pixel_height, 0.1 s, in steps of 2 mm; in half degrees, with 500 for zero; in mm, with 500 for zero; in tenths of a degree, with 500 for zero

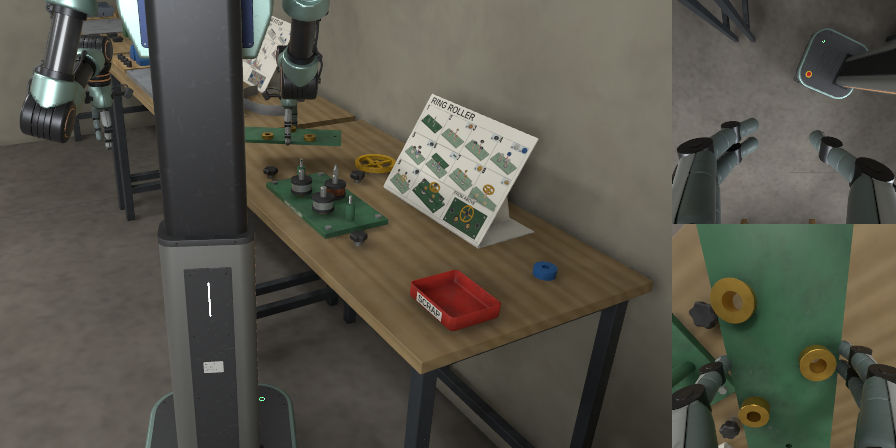R -123 727 2075, 1 100 -1, 2 1 100, 114, tips 0 -66 146, 12 64 147, -12 65 147. L -588 646 1759, 0 100 0, 44 0 -90, 55, tips 0 37 145, 12 -35 147, -12 -36 147. Base. Camera 1687, 1 45 89, 100 -3 0

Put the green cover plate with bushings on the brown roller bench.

R288139468501499500486t500528503i500477503m500477503 L105138520500500500501t500501500i500499500m500500500 B500500500
